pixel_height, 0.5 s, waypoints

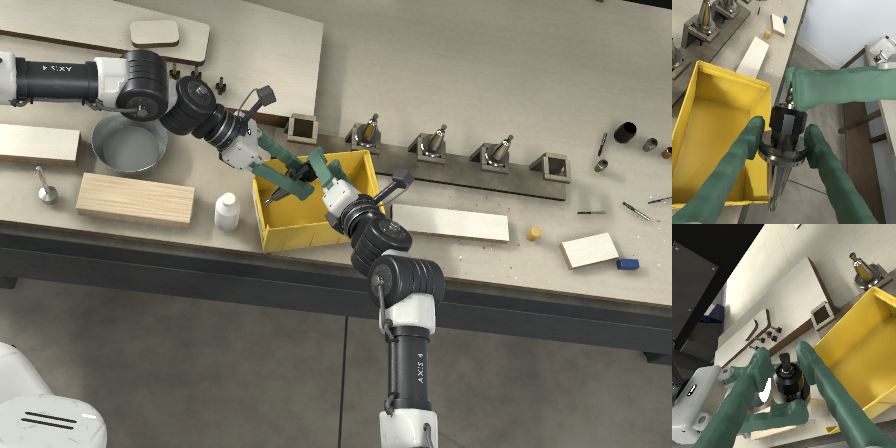R 184 1113 637, -27 49 83, 77 63 -12, 28. L 149 1160 627, 83 53 -18, 4 -38 -92, 44. Camera 1397, 16 89 42, 98 -18 0

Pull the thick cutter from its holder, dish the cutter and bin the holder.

R323161282500500500472 L300179239500500500490
